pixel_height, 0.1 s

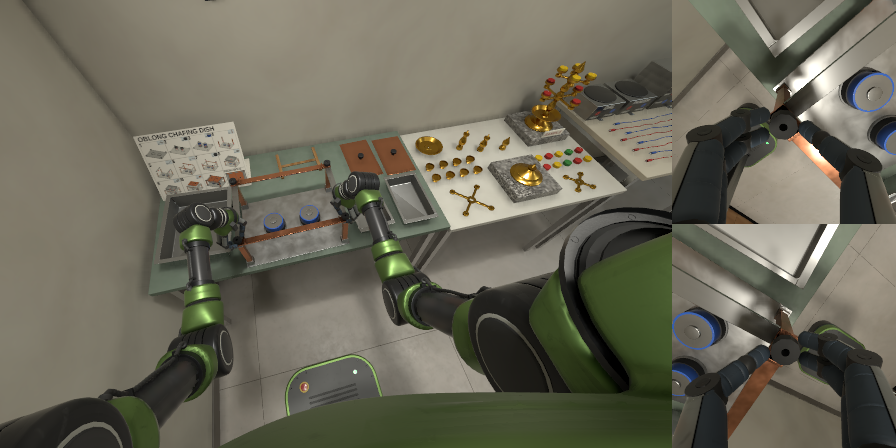R 35 821 552, 5 100 0, 79 -4 -62, 29, tips 0 -23 145, 12 23 146, -12 22 146. L -349 817 449, -3 100 1, 51 0 86, 29, tips 0 24 146, 12 -23 147, -12 -22 146. Base. Camera 1026, 0 85 53, 100 0 0

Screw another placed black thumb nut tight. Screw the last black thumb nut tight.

R344211223500500500501t500500500i500501500m500500500 L234236226500500500501t500500500i500499500m500499501 B500500500
